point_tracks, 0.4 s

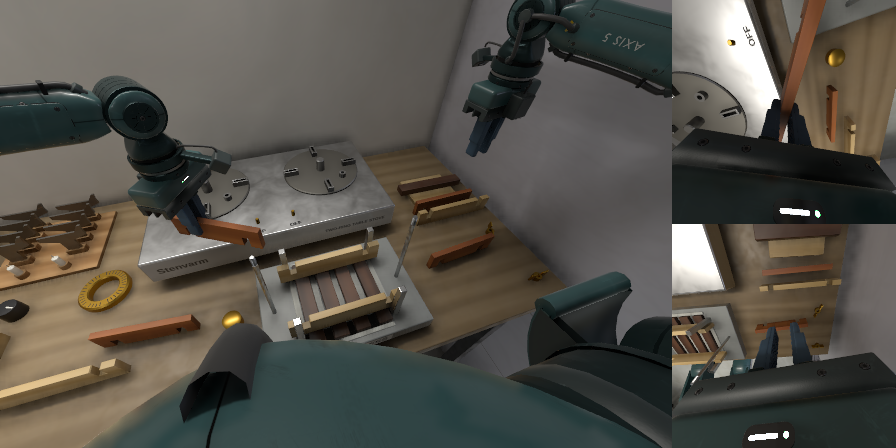R 279 -150 512, 0 67 74, 90 -33 30, 18. L -248 1 469, 0 67 74, -22 72 -66, 11. Base. Head -18 48. Camera 1317, 0 -67 -74
0: (507.2, 80.7, 0.422)
1: (470.0, 148.8, 0.506)
2: (484.3, 144.1, 0.517)
10: (165.4, 168.3, 0.381)
11: (192.4, 229.9, 0.459)
12: (202.3, 217.3, 0.480)
base: (0.000, 0.000, 0.000)
head: (-0.314, 0.837)

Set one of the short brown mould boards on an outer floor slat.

0: (507.2, 80.9, 0.422)
1: (470.0, 148.9, 0.506)
2: (484.3, 144.2, 0.517)
10: (201.8, 143.8, 0.375)
11: (223.0, 207.6, 0.458)
12: (231.5, 200.7, 0.470)
